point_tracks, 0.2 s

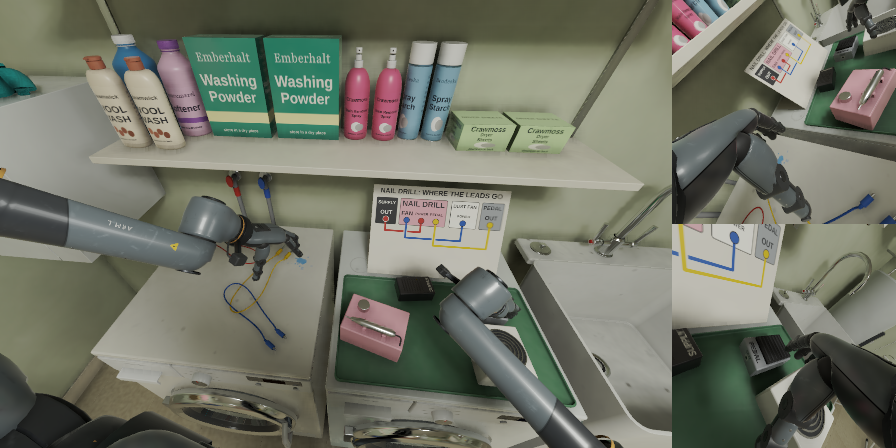R 355 228 631, 1 75 66, 90 -29 32, 96, tips 17 -22 117, 30 115 118, 6 116 119, -19 116 116. L -146 96 628, 0 75 66, -73 45 -52, 96, tips 17 13 122, 29 -106 123, 6 -107 125, -18 -107 121. Base. Camera 704, 0 -75 -66
0: (496.5, 286.0, 0.552)
1: (459.6, 324.1, 0.612)
2: (493.2, 305.2, 0.649)
3: (0.017, -0.022, 0.117)
4: (0.030, 0.115, 0.118)
5: (0.006, 0.116, 0.119)
6: (-0.019, 0.116, 0.116)
10: (268.2, 225.7, 0.548)
11: (255.8, 274.6, 0.598)
12: (295.3, 249.7, 0.658)
13: (0.017, 0.013, 0.122)
14: (0.029, -0.106, 0.123)
15: (0.006, -0.107, 0.125)
16: (-0.018, -0.107, 0.121)
base: (0.000, 0.000, 0.000)

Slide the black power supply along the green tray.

0: (478.2, 272.8, 0.577)
1: (448.6, 314.8, 0.628)
2: (472.8, 289.6, 0.683)
3: (0.016, -0.023, 0.116)
10: (268.2, 225.7, 0.548)
11: (255.7, 274.6, 0.598)
12: (295.2, 249.7, 0.658)
